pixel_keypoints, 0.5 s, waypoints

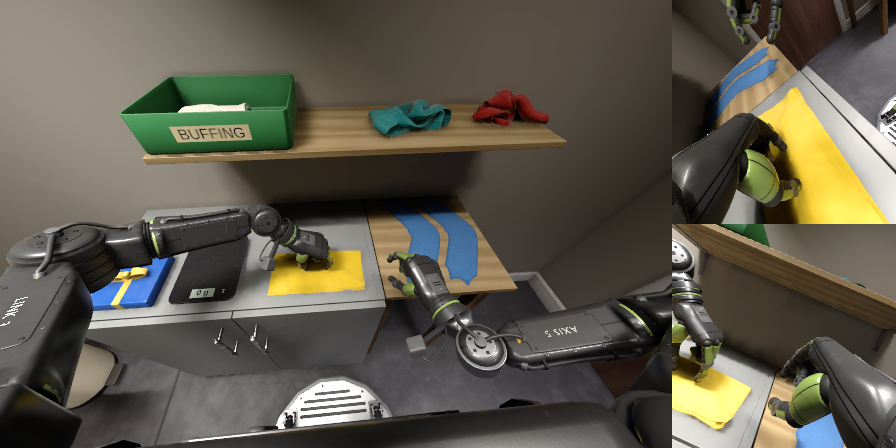R 134 108 534, -37 6 93, -6 -100 4, 17, tips 15 24 124, 15 69 125, 6 43 74, -10 40 66, -22 39 59. L -56 124 642, 1 66 75, -100 5 -3, 26, tips 15 -19 125, 15 -75 125, 7 -44 74, -10 -41 66, -21 -39 60. Base. Camera 1380, 0 -67 -74

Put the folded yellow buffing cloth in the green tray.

R593578500555576500554557500t500500500i500500500m500500500r500500500l500500500 L476528509474565508487564507t500500500i499500500r500500500l500500500 B500500500
